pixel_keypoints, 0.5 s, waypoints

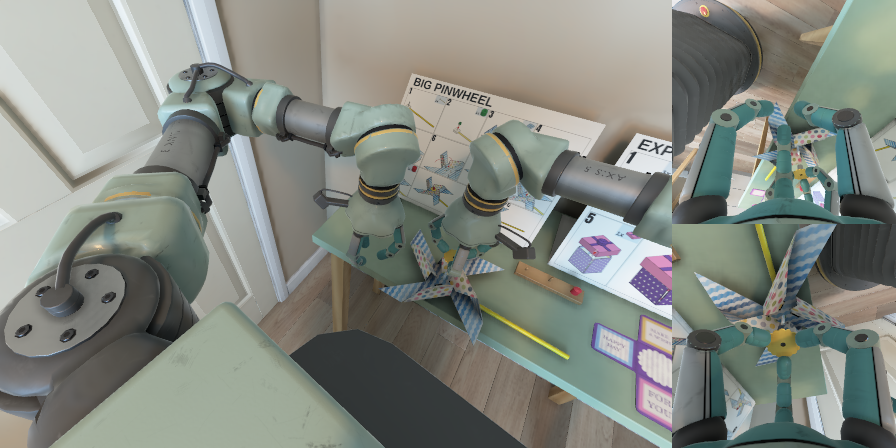R 227 67 576, 0 66 75, -99 10 -8, 31, tips 0 -25 132, 20 11 132, -20 11 132. L 63 51 558, 0 66 75, -30 -71 63, 28, tips 0 22 146, 19 -11 147, -19 -11 147. Base. Camera 578, 0 -66 -75

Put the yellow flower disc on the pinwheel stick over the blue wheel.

R634495520622554516605557518t500502499i498499500m503498498 L539471500527523503537556497t500500500i500500500m500500500 B500500500
